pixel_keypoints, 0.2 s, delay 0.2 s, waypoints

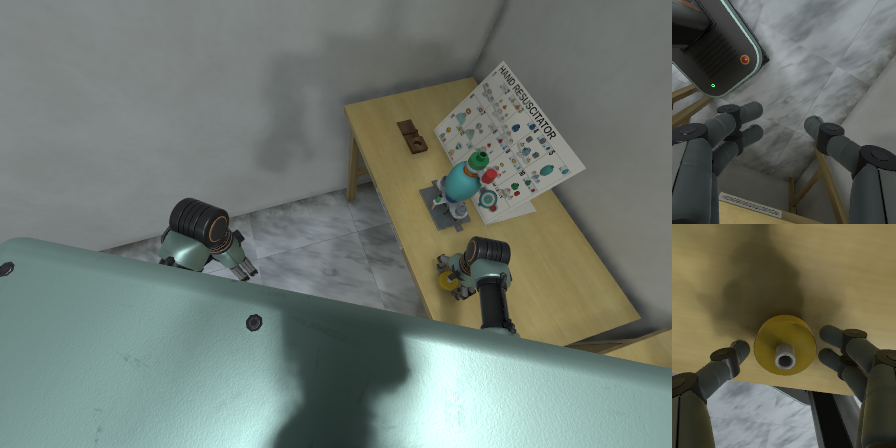R 330 163 857, 0 41 91, 49 80 -36, 62, tips 0 -40 146, 12 39 146, -12 39 146. L -230 95 711, 0 42 91, -65 -69 32, 36, tips 0 27 145, 12 -27 147, -12 -26 146. Base. Camera 1605, 0 -42 -91

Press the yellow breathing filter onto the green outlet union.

R628565499605567496618596502t500507500i500494500m500494500 L388531500399544500411570500t500500500i500500500m500500500 B500499500
